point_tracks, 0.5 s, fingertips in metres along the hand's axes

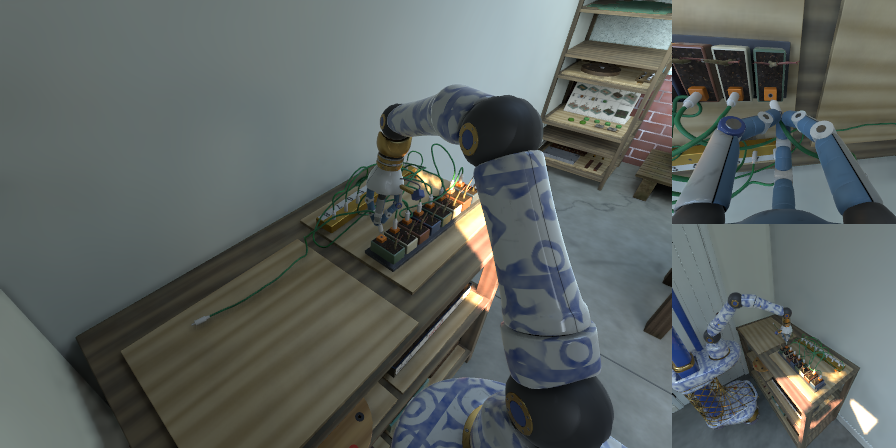R 105 -14 908, -10 80 59, -96 9 -28, 1, tips 0 -13 147, 5 3 148, -6 2 149. Base. Camera 1537, -3 -78 -63
0: (385.6, 175.7, 0.837)
1: (380.8, 217.2, 0.911)
2: (373.0, 217.9, 0.905)
3 thumb: (0.000, -0.013, 0.147)
4 index: (0.005, 0.003, 0.148)
5 middle: (-0.006, 0.002, 0.149)
base: (0.000, 0.000, 0.000)

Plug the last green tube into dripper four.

0: (385.6, 181.4, 0.848)
1: (380.6, 222.1, 0.922)
2: (373.4, 222.8, 0.916)
3 thumb: (0.000, -0.007, 0.144)
4 index: (-0.005, -0.002, 0.143)
5 middle: (0.005, -0.004, 0.142)
